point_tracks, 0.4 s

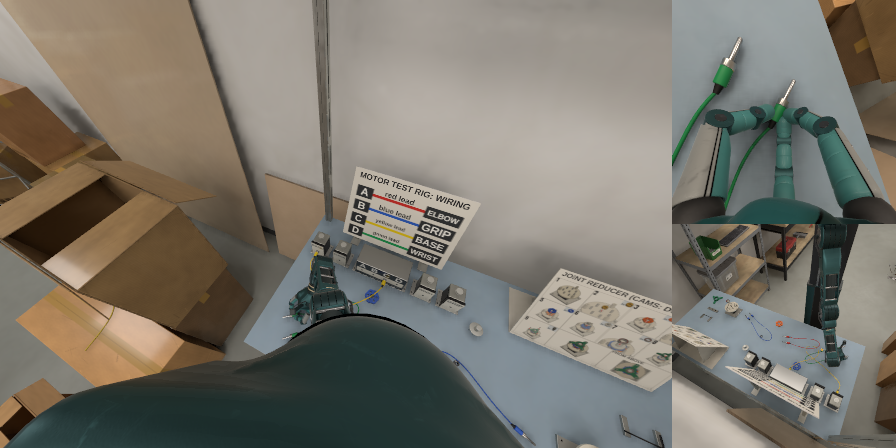R -156 340 873, -55 61 57, -25 -77 58, 5, tips 0 -22 150, 6 4 153, -3 2 150. Base. Camera 918, 0 -59 -80
0: (309.8, 297.3, 0.804)
1: (295.4, 313.4, 0.866)
2: (294.5, 307.0, 0.880)
3: (0.000, -0.022, 0.150)
4: (0.006, 0.004, 0.153)
5: (-0.003, 0.002, 0.150)
base: (0.000, 0.000, 0.000)

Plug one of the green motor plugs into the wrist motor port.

0: (309.3, 298.1, 0.788)
1: (295.1, 315.2, 0.851)
2: (293.5, 302.4, 0.876)
3: (0.000, 0.003, 0.137)
4: (-0.028, -0.016, 0.120)
5: (0.028, -0.016, 0.122)
